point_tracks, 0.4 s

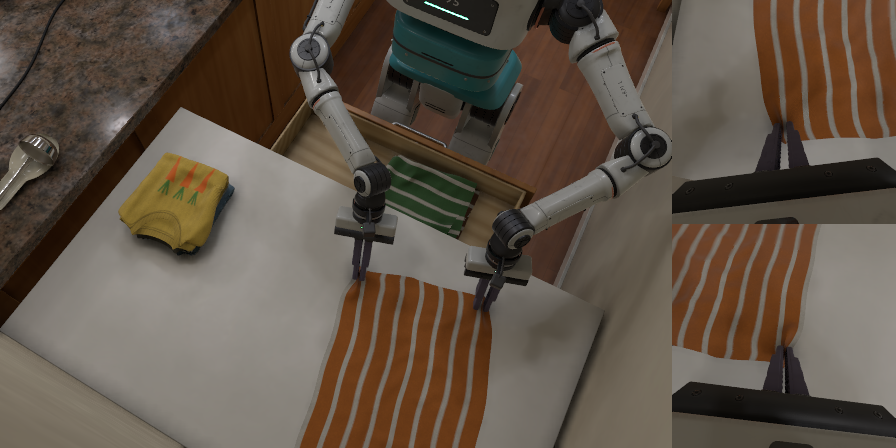R 54 113 1395, -8 79 61, -98 -18 10, 5. L 327 179 1363, -5 65 75, -98 -17 8, 11. Base. Camera 2121, 0 -44 -90
0: (364.0, 231.6, 1.321)
1: (363.7, 273.3, 1.394)
2: (353.1, 271.3, 1.396)
10: (494.0, 270.9, 1.273)
11: (474.0, 301.5, 1.364)
12: (487.7, 304.0, 1.362)
base: (0.000, 0.000, 0.000)

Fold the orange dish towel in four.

0: (362.5, 232.6, 1.327)
1: (360.8, 273.7, 1.400)
2: (352.0, 272.0, 1.402)
10: (494.2, 272.6, 1.277)
11: (475.7, 302.9, 1.369)
12: (487.3, 304.9, 1.367)
